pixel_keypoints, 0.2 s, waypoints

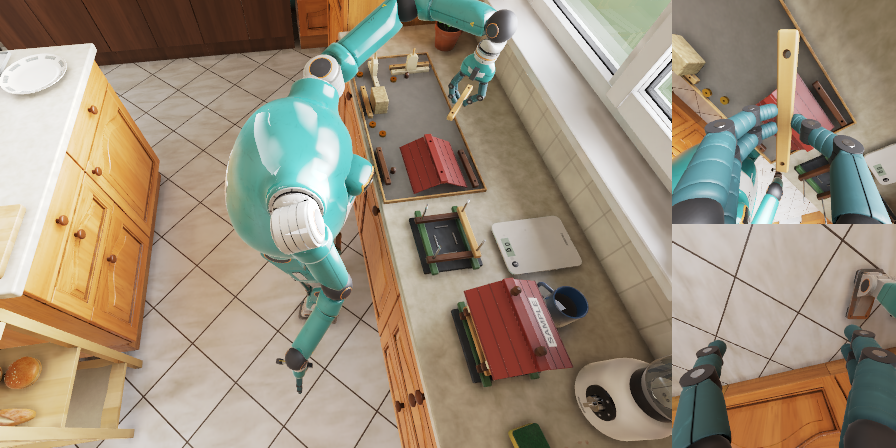R -126 550 1360, 1 50 87, 9 -86 50, 126, tips 0 -75 146, 12 74 147, -12 74 147. L 376 -375 1080, -10 44 89, 84 52 -17, 12, tips 0 15 145, 12 -14 146, -12 -14 147. Base. Camera 1866, 0 -50 -86

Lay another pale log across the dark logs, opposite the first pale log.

R463707500i500500500m500500500 L643287470627339473621335471t500475487i500519492m500519491 B500500500
